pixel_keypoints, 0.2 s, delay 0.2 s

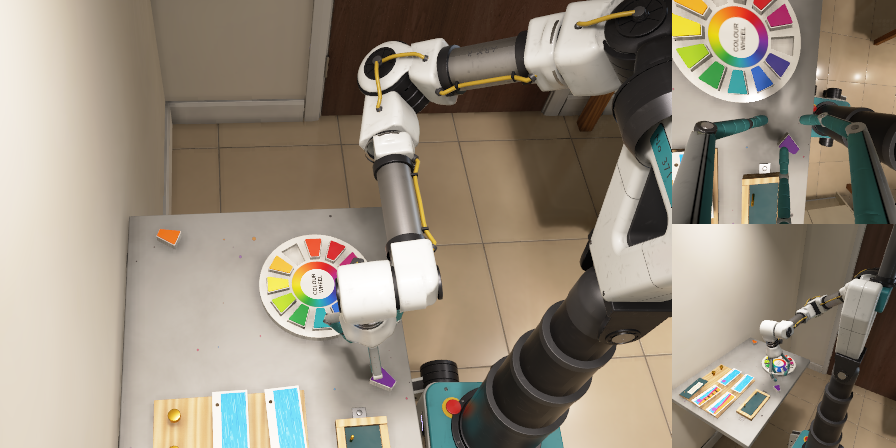R 59 205 1289, 7 39 92, 94 29 -20, 56, tips 0 -35 199, 30 17 200, -30 17 199. Base. Camera 1251, 9 -53 -84

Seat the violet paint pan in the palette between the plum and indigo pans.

R548707497531712500575714504t500500500i499500499m500500500 B500500500
